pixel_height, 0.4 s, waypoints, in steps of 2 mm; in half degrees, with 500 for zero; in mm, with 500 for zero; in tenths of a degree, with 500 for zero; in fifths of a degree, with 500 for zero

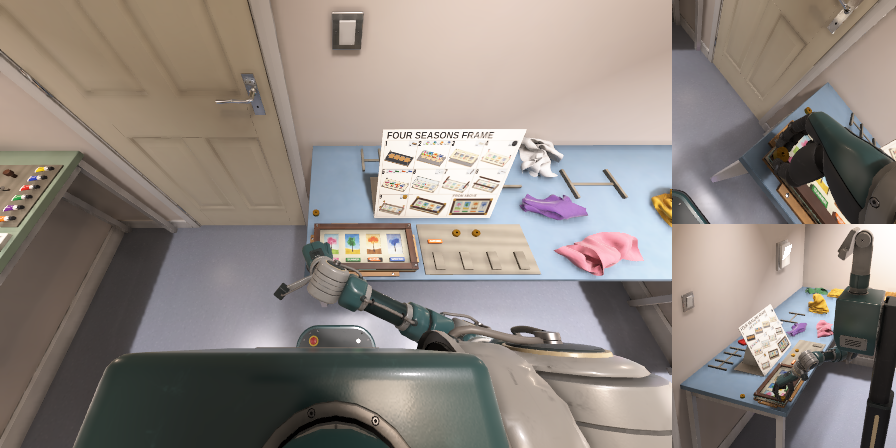R -66 660 209, 0 100 1, -35 -1 94, 16, tips 16 33 123, 24 63 125, 6 66 125, -10 40 64, -21 40 58. Base. Head 0 62. Camera 1495, 0 88 47, 100 0 0

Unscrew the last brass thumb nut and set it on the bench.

R314265417500404500484t501518495i499491498m500489496r500500496l501500497 B500500500
